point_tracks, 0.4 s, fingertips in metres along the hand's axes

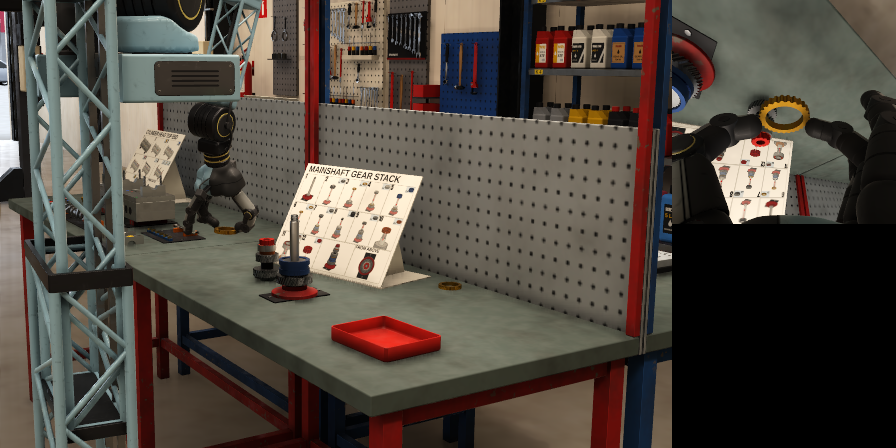R -262 9 2236, 7 87 49, -90 -16 41, 46, tips 0 -36 158, 30 95 176, 0 34 161, -30 96 176. Camera 544, 1 -99 -17
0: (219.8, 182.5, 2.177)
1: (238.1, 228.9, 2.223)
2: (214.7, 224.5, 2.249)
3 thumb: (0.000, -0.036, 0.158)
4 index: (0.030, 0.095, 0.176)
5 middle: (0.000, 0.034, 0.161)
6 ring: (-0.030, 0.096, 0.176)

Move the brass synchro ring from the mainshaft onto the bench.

0: (217.3, 222.3, 2.195)
1: (231.4, 267.0, 2.246)
2: (213.3, 262.5, 2.266)
3 thumb: (0.000, -0.030, 0.156)
5 middle: (0.000, 0.023, 0.157)
6 ring: (-0.030, 0.095, 0.176)
